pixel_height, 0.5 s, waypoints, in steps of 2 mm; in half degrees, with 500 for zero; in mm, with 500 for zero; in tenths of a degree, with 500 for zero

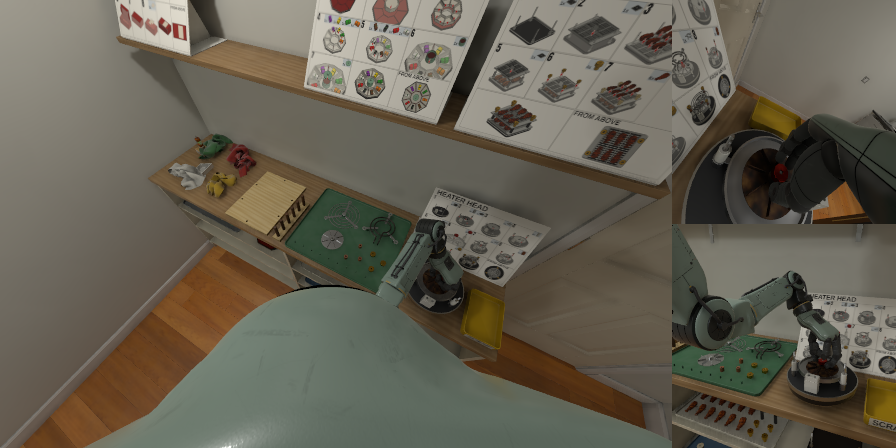R 401 836 313, 0 100 0, 70 0 -71, 31, tips 19 31 149, 30 81 150, 8 81 150, -13 48 80. Base. Camera 1807, 0 83 56, 100 0 0

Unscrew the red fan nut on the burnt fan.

R439277486500499500489t500502500i500494500m500488500r500500499 B500500500
